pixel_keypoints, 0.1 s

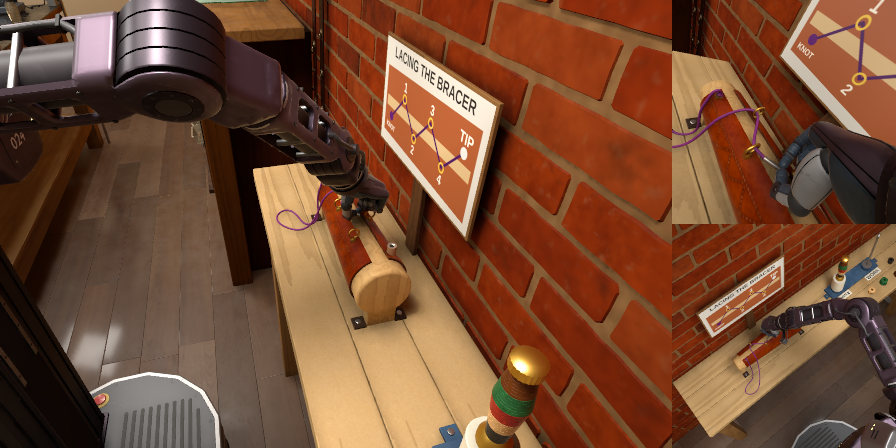R 40 -15 772, -8 75 66, 74 -40 54, 0, tips 14 30 90, 16 43 91, 5 37 53, -8 36 47, -18 35 43. Base. Camera 568, 1 -80 -60

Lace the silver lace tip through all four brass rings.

R528404505515492502525483506t500496500i499503500m500500500r500500500l500500500 B500500500
